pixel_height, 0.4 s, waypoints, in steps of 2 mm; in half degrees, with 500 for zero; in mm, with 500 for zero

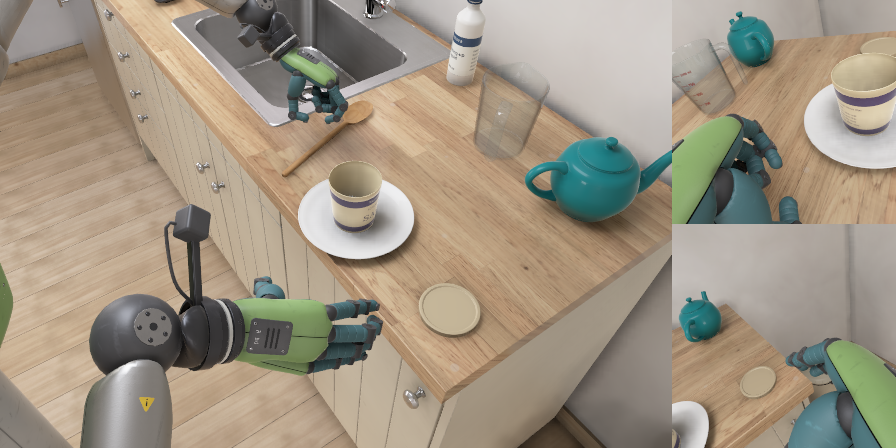R -17 524 360, 23 64 73, 95 0 -30, 96, tips 15 -18 120, 21 108 123, 4 112 122, -13 113 118, -28 110 98. L -31 635 818, 3 94 -35, -98 10 19, 16, tips 17 -25 106, 17 -69 107, 6 -43 75, -10 -40 66, -21 -39 60. Camera 1630, 0 74 67, 100 0 0

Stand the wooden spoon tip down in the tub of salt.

R318297553500500500499t500500500i501503498m500500500r500499500l500500500 L318120485527550503499t500500500i500499500m500500500r500500499l500500500
